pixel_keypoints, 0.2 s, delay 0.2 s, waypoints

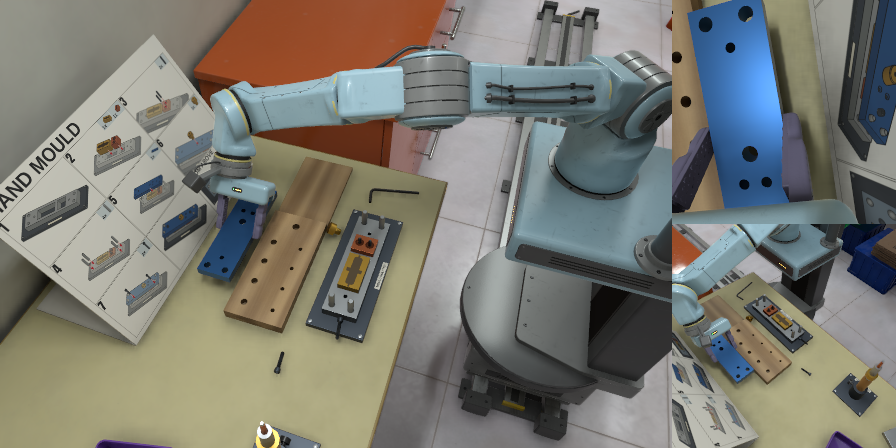R -196 -4 942, -19 94 30, -95 -25 20, 58. Camera 1520, -1 -62 -79

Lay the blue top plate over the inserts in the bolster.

R441389459449500461413485460
